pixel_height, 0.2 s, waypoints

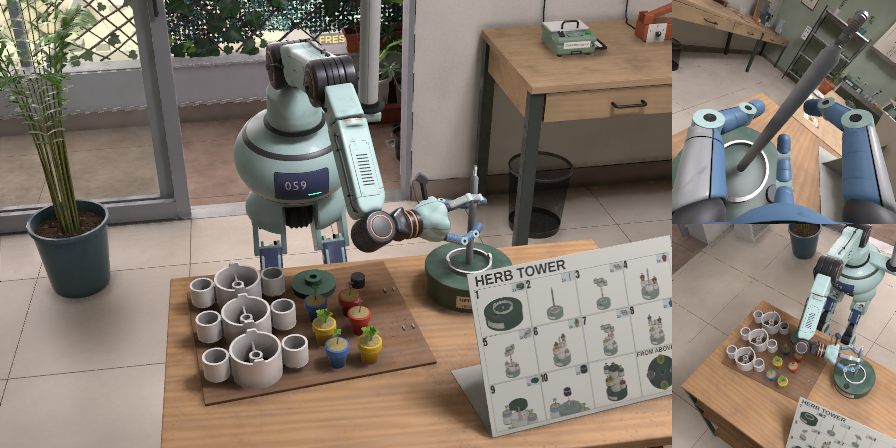R 274 931 1569, 88 11 47, 48 -3 -88, 50, tips 0 -33 146, 29 17 146, -28 16 147. Base. Camera 1142, -1 52 85, 100 2 0

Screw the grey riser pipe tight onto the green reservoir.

R474196245483500531499t500500500i500500500m501500499 B500500500
